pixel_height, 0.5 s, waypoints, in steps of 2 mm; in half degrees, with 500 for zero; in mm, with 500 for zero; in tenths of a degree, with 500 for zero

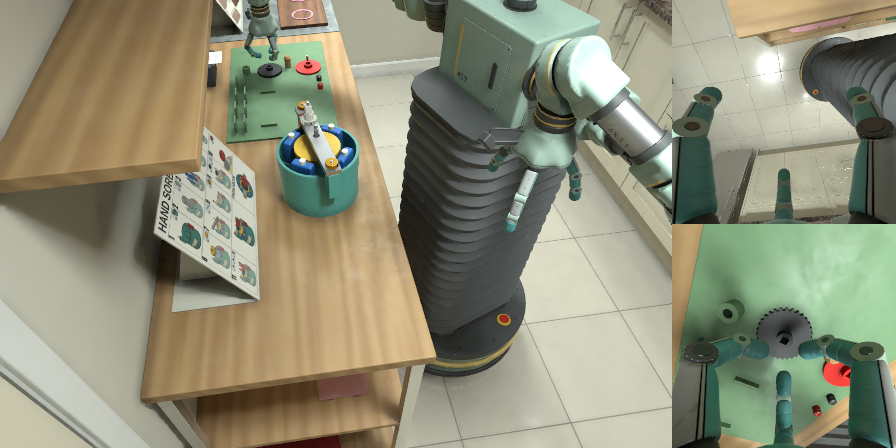R -256 846 1512, 1 100 0, 99 -1 13, 36, tips 0 -26 132, 22 13 133, -23 13 133. L 310 591 584, 0 100 0, -47 0 88, 142, tips 0 82 147, 71 -41 147, -71 -41 147. Base. Camera 1780, -2 75 66, 100 3 0

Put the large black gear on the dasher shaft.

R268068444501501502500t500500500i500499500m500500500 L525193594500500500500t500500500i500500500m500500500 B500500500
